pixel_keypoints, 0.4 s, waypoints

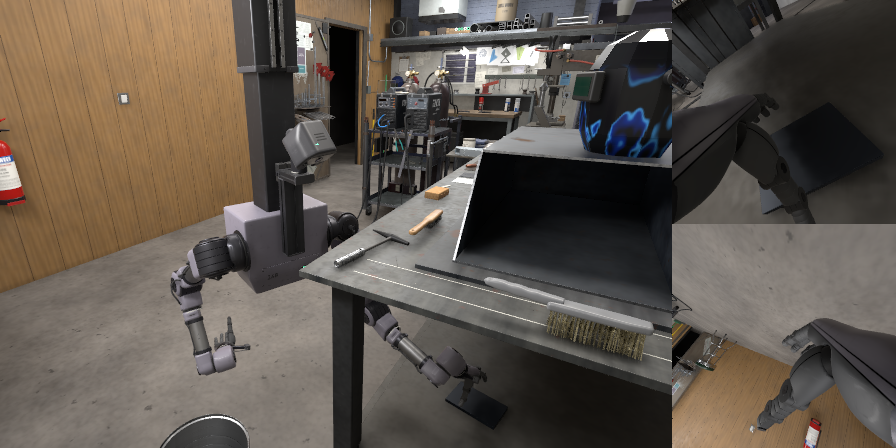R -443 429 1583, -20 -70 69, -18 72 67, 96, tips 15 -12 123, 26 105 124, 5 106 125, -16 106 122, -40 102 103. L 487 607 1366, 13 95 27, -70 28 -66, 96, tips 15 34 109, 28 -127 109, 5 -128 110, -18 -128 107, -44 -121 87. Base. Camera 1097, 0 -94 -35

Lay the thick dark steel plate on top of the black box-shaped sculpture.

R393692501393641501393663501 L632708501625765501640737501t500500500i500501500m500500500r500500500l500500500 B500500500
